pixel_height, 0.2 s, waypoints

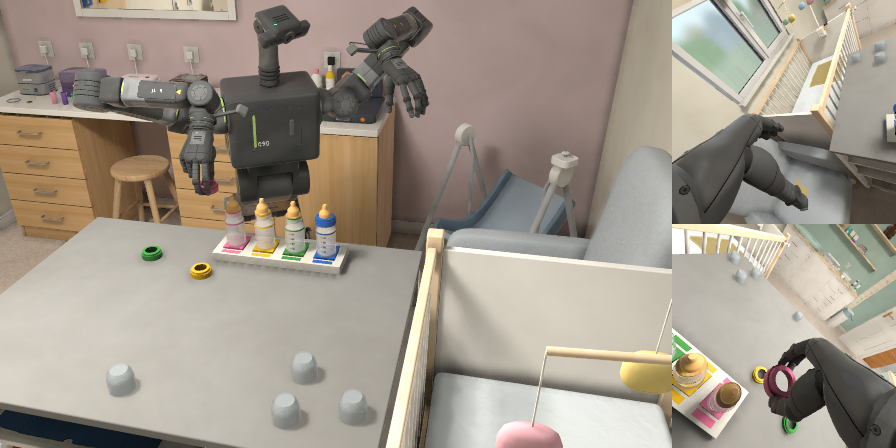R -336 631 1390, 0 100 0, -8 0 -100, 46, tips 15 17 124, 24 77 125, 6 78 125, -10 43 56, -22 42 51. L 166 502 1566, 8 98 -15, -47 17 86, 96, tips 15 12 123, 21 -106 124, 4 -106 125, -13 -107 122, -28 -104 102. Base. Camera 848, -1 47 88, 100 2 0

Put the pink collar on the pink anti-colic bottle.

R210183217500449500485t500523495i499488498m500489497r500500500l500500500 L400110347 B500500500
